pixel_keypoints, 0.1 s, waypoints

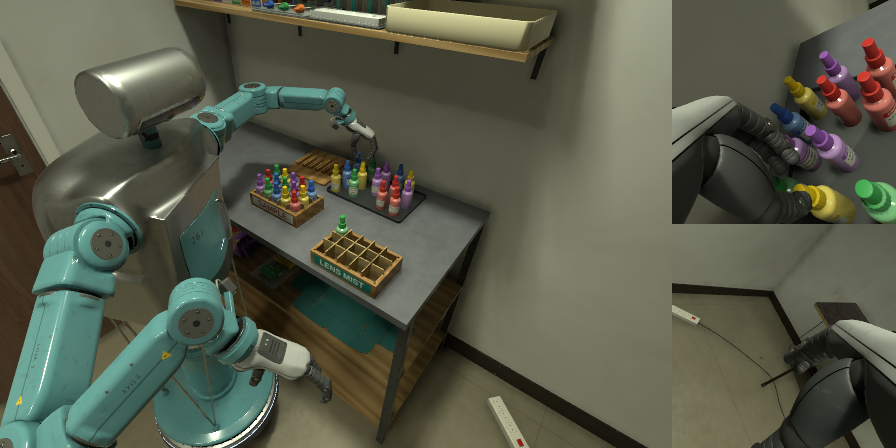R -77 264 574, -1 78 62, 99 9 -10, 96, tips 15 -12 123, 21 106 124, 4 106 125. L 98 -250 1284, -1 79 62, -100 0 -3, 26, tips 15 -26 124, 24 -67 126, 7 -68 125. Base. Camera 752, 1 -78 -62

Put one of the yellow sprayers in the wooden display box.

R447676501419731501487745501 L528354516521400516531400516t500500500i500500500m500500500 B500500500
